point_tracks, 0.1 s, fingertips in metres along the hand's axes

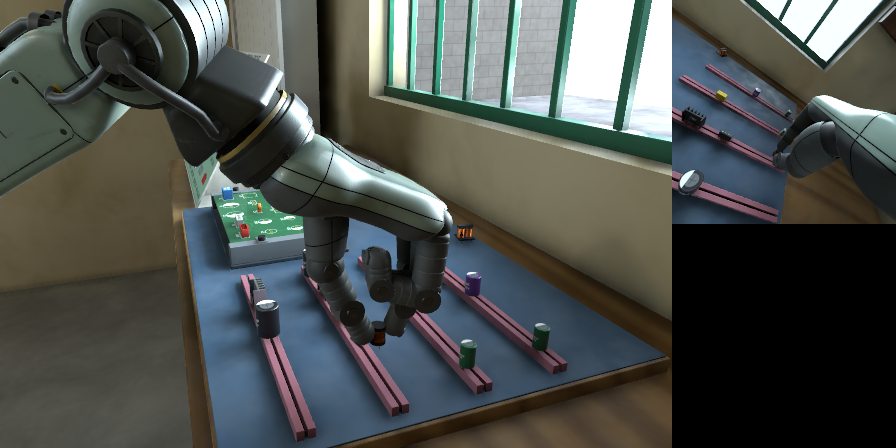R 35 77 400, 9 92 37, 97 -17 18, 1, tips 19 41 149, 22 69 150, 8 53 80, -13 50 71. Base. Camera 291, -2 -94 -35
0: (368.4, 175.4, 0.356)
1: (366.6, 322.1, 0.398)
2: (391.2, 316.8, 0.402)
3 thumb: (0.019, 0.041, 0.149)
4 index: (0.022, 0.069, 0.150)
5 middle: (0.008, 0.053, 0.080)
6 ring: (-0.013, 0.050, 0.071)
base: (0.000, 0.000, 0.000)

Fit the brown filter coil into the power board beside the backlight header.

0: (341.0, 143.1, 0.391)
1: (342.2, 280.4, 0.434)
2: (364.3, 276.1, 0.438)
3 thumb: (0.020, 0.048, 0.147)
4 index: (0.023, 0.063, 0.149)
5 middle: (0.008, 0.053, 0.079)
6 ring: (-0.013, 0.051, 0.070)
